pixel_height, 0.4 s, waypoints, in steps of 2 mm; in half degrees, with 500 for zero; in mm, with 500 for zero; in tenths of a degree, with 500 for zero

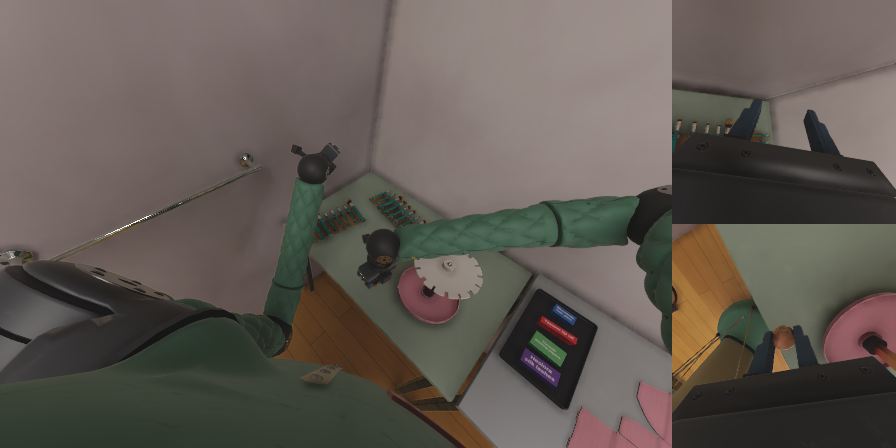R 120 684 324, 0 100 1, 84 -1 54, 27. L -26 462 705, 18 37 91, 66 -73 17, 60. Base. Camera 1564, 0 77 64, 100 0 0

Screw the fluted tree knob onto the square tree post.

R391263497500500500497 L328155551500500500500 B500500500
